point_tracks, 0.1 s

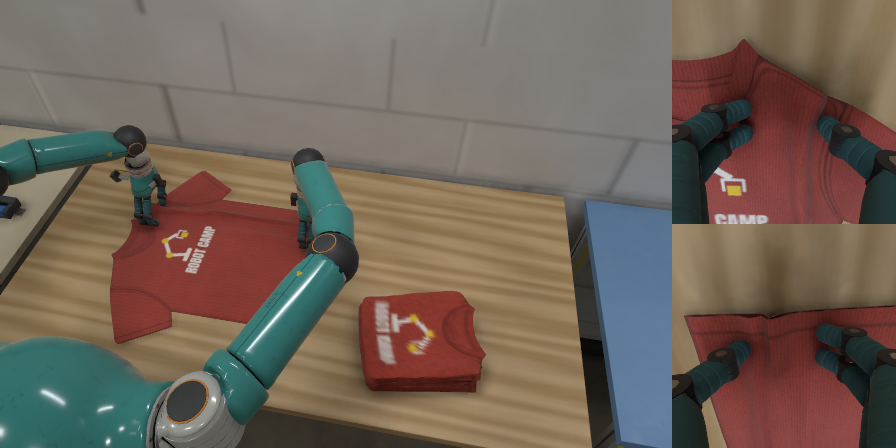R -59 24 1341, 0 65 76, -19 75 -63, 53, tips 0 -36 145, 12 34 146, -12 34 146. L -461 -33 1394, 1 65 76, 19 -75 64, 53, tips 0 36 145, 12 -34 146, -12 -34 146. Base. Camera 1049, -1 -65 -76
0: (309.4, 199.9, 1.250)
1: (314.4, 221.8, 1.364)
2: (308.0, 244.2, 1.318)
3: (0.000, -0.036, 0.145)
4: (0.012, 0.034, 0.146)
5: (-0.012, 0.034, 0.146)
10: (142.8, 176.8, 1.302)
11: (161.3, 199.9, 1.417)
12: (150.0, 220.7, 1.370)
13: (0.000, 0.036, 0.145)
14: (0.012, -0.034, 0.146)
15: (-0.012, -0.034, 0.146)
base: (0.000, 0.000, 0.000)

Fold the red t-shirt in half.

0: (309.5, 201.1, 1.253)
1: (313.2, 227.5, 1.358)
2: (309.5, 240.2, 1.331)
3: (0.000, -0.015, 0.140)
4: (0.012, 0.018, 0.143)
5: (-0.012, 0.018, 0.143)
10: (142.9, 178.1, 1.305)
11: (159.1, 205.1, 1.410)
12: (152.5, 217.4, 1.383)
13: (0.000, 0.016, 0.140)
14: (0.012, -0.019, 0.143)
15: (-0.012, -0.019, 0.143)
